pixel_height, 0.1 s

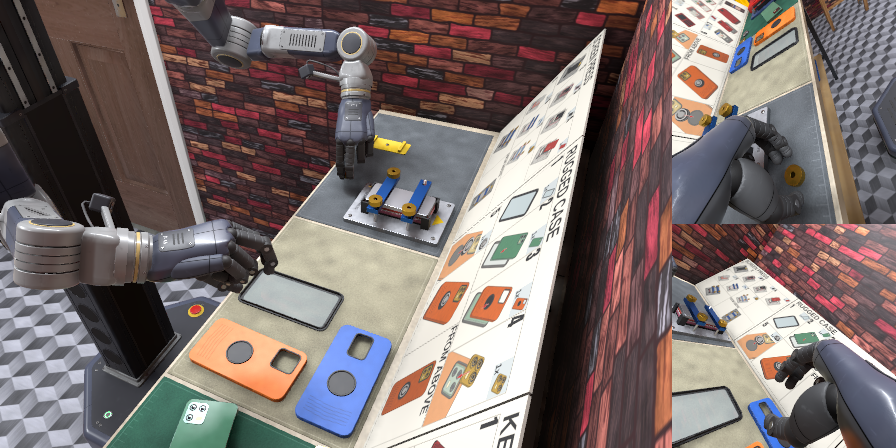R -132 493 469, 51 85 15, 81 -53 24, 37, tips 15 20 125, 24 73 125, 6 73 125, -10 40 66, -21 39 59. L 4 607 883, 0 100 0, 9 0 100, 40, tips 15 -19 124, 24 -74 125, 6 -74 125, -10 -41 66, -21 -39 59. Base. Camera 635, -2 66 75, 100 3 0

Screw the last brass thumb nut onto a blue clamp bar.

R249273142500500500499t500500500r500501500l500500500 L347169017500500500500t500500500m500500500r500500500l500500499 B500500500
